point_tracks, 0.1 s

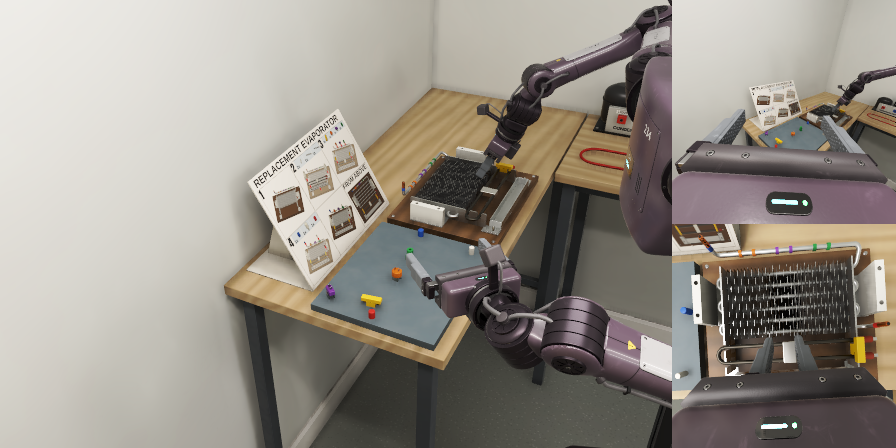R 391 -145 1840, -33 65 68, 47 -51 72, 30. L 172 47 1065, -29 -46 84, 96 -19 23, 110. Base. Camera 1045, -5 -83 -56
0: (505.3, 134.9, 1.759)
1: (479.7, 172.7, 1.823)
2: (485.7, 164.1, 1.858)
10: (484.5, 297.0, 0.964)
11: (486.1, 245.6, 1.079)
12: (408.1, 262.2, 1.050)
base: (0.000, 0.000, 0.000)

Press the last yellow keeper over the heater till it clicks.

0: (495.5, 142.6, 1.725)
1: (470.0, 181.2, 1.788)
2: (476.0, 172.3, 1.824)
10: (484.6, 297.2, 0.964)
11: (486.2, 245.7, 1.080)
12: (408.2, 262.3, 1.050)
